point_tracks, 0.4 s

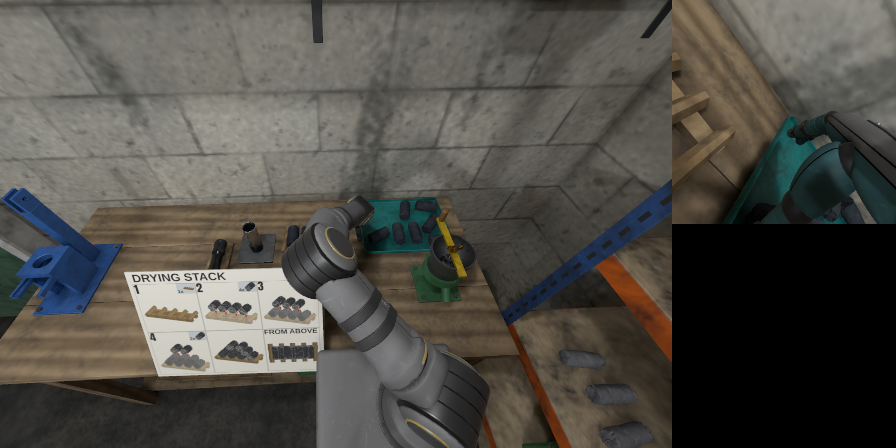R 74 3 881, 16 63 76, -2 -77 64, 81, tips 13 -18 99, 18 96 101, 4 97 101. Base. Head -3 50. Camera 761, 0 -64 -77
0: (353.2, 199.1, 0.789)
1: (358.0, 236.0, 0.849)
2: (355.8, 212.8, 0.913)
3: (0.013, -0.018, 0.099)
4: (0.018, 0.096, 0.101)
5: (0.004, 0.097, 0.101)
base: (0.000, 0.000, 0.000)
head: (-0.051, 0.872)

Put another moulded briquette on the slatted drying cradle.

0: (376.0, 202.1, 0.811)
1: (390.9, 235.5, 0.861)
2: (386.3, 212.8, 0.926)
4: (0.018, 0.099, 0.099)
head: (-0.050, 0.871)
